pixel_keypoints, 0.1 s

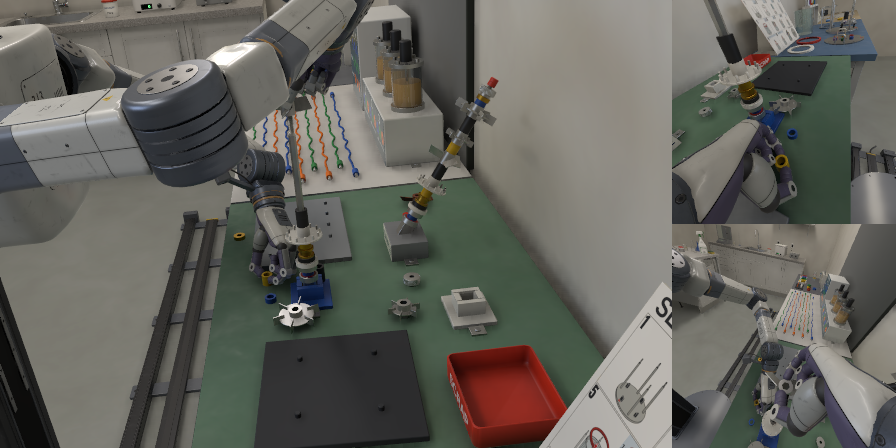R -77 -178 1014, -37 83 41, 1 -44 90, 9, tips 19 30 107, 18 62 108, 6 45 63, -10 43 56, -22 41 51. L -126 107 1208, -24 96 11, -70 -25 67, 7, tips 17 -30 106, 18 -62 107, 6 -43 73, -10 -40 65, -21 -39 59. Camera 612, -9 -90 -43

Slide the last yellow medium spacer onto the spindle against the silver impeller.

R478231508450344512450338504t499505498i502493496m500500500r500500500l501499501 L445491500426584498433589502t501496499i501504498m500500497r500500497l501500497
